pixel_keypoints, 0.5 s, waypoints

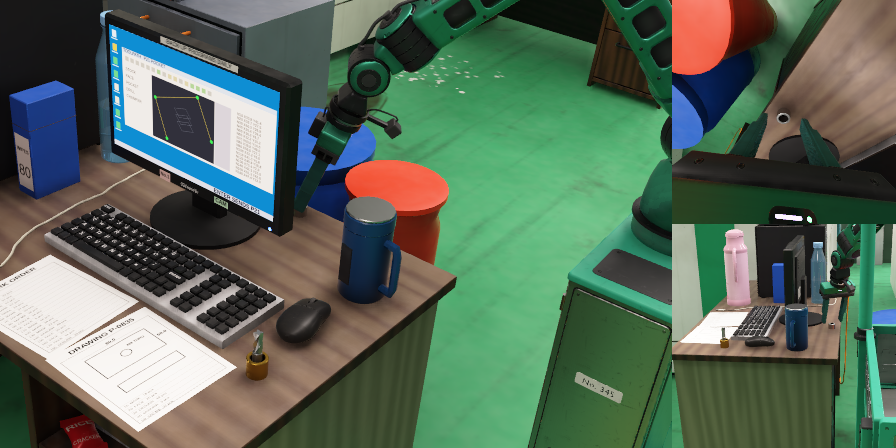R -57 -53 1655, -41 74 54, -22 49 -84, 61. Camera 864, 8 -85 -52

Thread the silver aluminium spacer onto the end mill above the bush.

R489396509
